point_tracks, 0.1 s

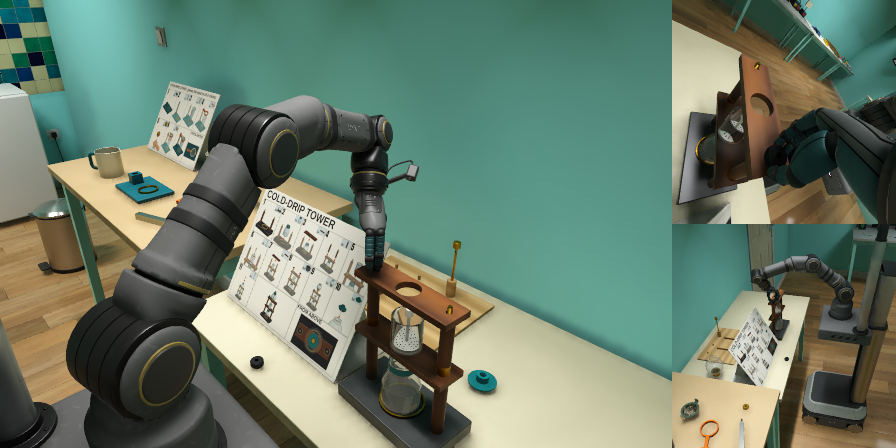R 66 61 822, 2 90 44, -9 44 -90, 22, tips 8 21 104, 18 56 105, 4 55 106. Base. Camera 708, -1 -90 -44
0: (375.1, 194.0, 0.769)
1: (373.9, 252.9, 0.840)
2: (373.5, 265.2, 0.803)
3: (0.008, 0.021, 0.104)
4: (0.018, 0.056, 0.105)
5: (0.004, 0.055, 0.106)
base: (0.000, 0.000, 0.000)

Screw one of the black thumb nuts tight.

0: (375.6, 191.2, 0.768)
1: (373.6, 250.0, 0.840)
2: (373.2, 263.1, 0.800)
3: (0.009, 0.020, 0.104)
4: (0.018, 0.058, 0.105)
5: (0.004, 0.057, 0.106)
